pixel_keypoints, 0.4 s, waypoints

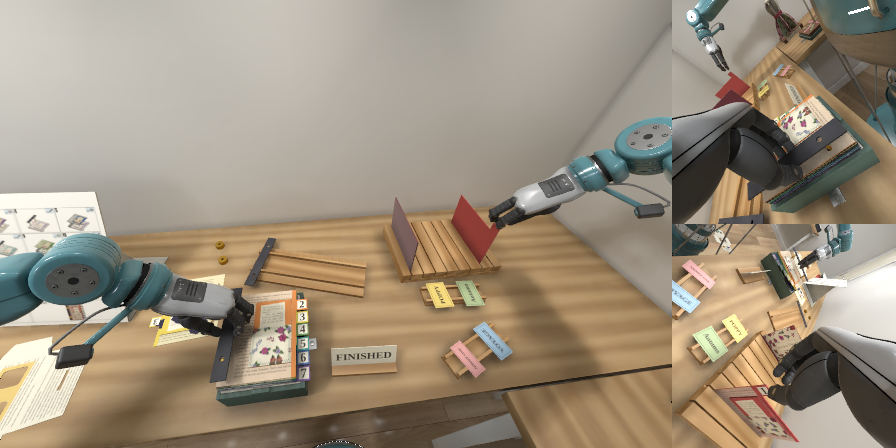R 374 -5 523, -2 45 90, -99 11 -8, 12, tips 15 33 124, 21 60 125, 4 60 125. L -191 185 421, 3 72 70, -98 16 -12, 21, tips 15 -28 125, 22 -62 126, 4 -64 125. Base. Head -7 44. Camera 551, 0 -72 -69

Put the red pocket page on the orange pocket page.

Rt500501500m500500500 L363604507385658508400654504t501493498i500504499m500502499 B500500500
